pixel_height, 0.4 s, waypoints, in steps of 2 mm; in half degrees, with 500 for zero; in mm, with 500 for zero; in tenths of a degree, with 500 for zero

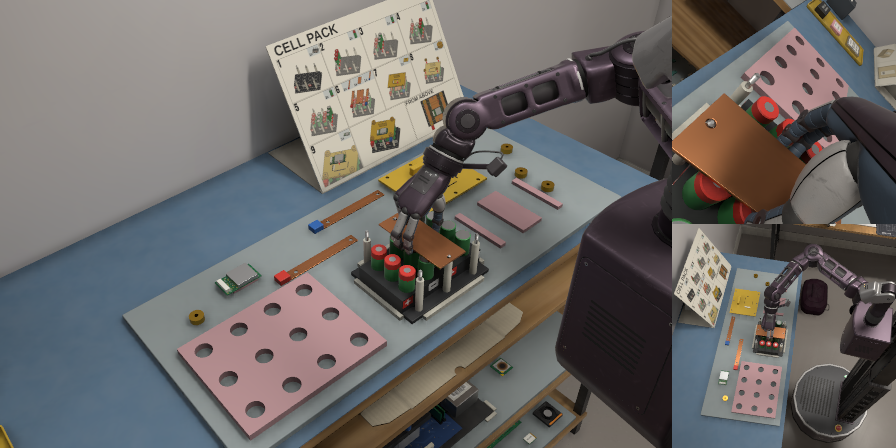R 104 752 849, -1 100 1, -77 0 -64, 54, tips 13 6 105, 20 72 106, 5 72 105, -8 35 47, -18 35 43. Base. Camera 1708, -3 65 76, 100 4 0

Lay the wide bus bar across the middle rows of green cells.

R420236478499501501501t500498500i500502500m500502500r500500500l500500500 B500500500
